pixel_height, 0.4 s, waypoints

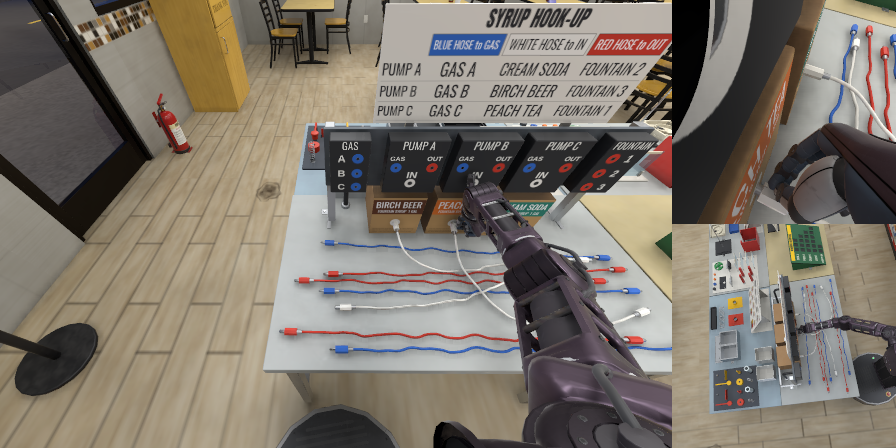R 373 593 521, -32 84 44, 90 41 -12, 0, tips 11 41 99, 18 42 103, 8 49 105, -8 36 47, -18 35 43. Base. Head -9 49. Camera 661, 0 75 66, 100 0 0

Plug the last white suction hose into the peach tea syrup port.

R456223066502500500500t504508497i499494498m496489495r500499501l500499500 B500500500 E500500
